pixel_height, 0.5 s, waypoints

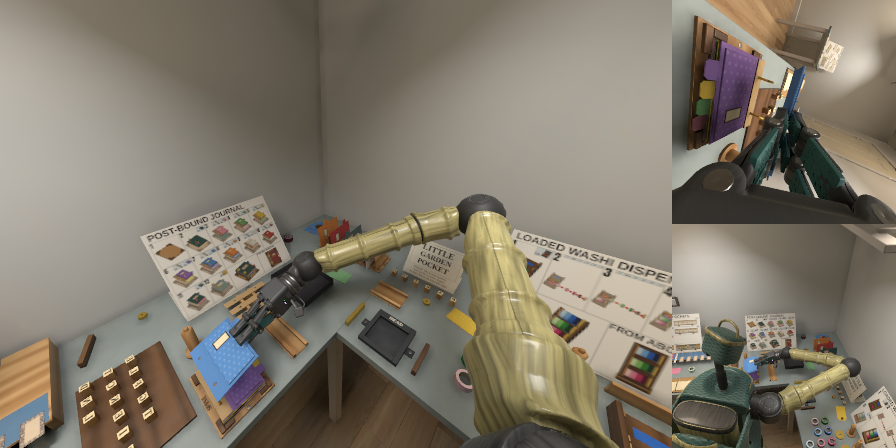R -227 501 336, -63 31 -71, -19 -95 -25, 4. Base. Head -29 30. Camera 632, 0 50 87, 100 0 0

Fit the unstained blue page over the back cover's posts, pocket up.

R241343102498499499496 B500500500
